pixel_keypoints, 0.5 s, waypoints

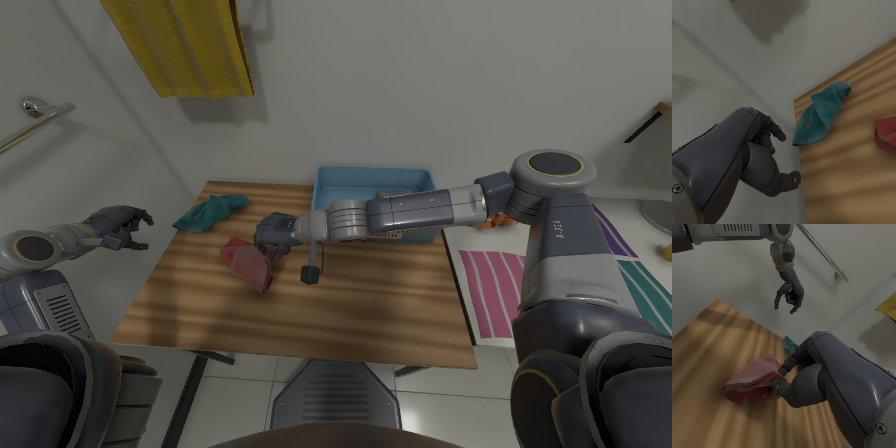R -156 67 524, -34 51 79, -91 -40 -14, 0, tips 16 38 124, 16 55 125, 7 45 62, -10 43 56, -22 42 51. L -484 24 570, -3 39 92, 11 92 -38, 31, tips 15 -15 124, 15 -79 125, 6 -43 74, -10 -41 65, -22 -39 59. Base. Head 0 52. Camera 618, 0 -61 -79

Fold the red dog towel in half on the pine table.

R461537542458571536451567539t500509497i501491497m500499501r500500500l500500500 L267482501308529498313497503t500500500i500500500m500500500r500500500l501500499 B500500500
